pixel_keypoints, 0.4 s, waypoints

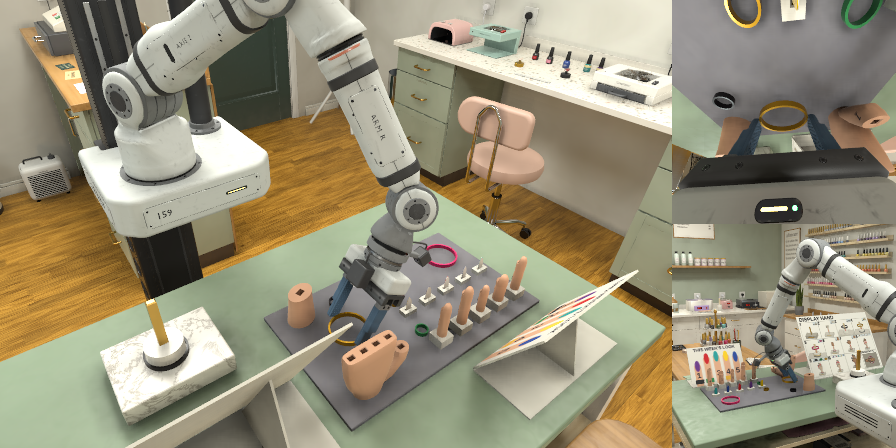R 21 165 762, -43 87 25, 58 47 -66, 67. Base. Camera 1478, 0 -81 -58

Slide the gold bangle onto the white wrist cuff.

R524502419477578428501623427 B500500500
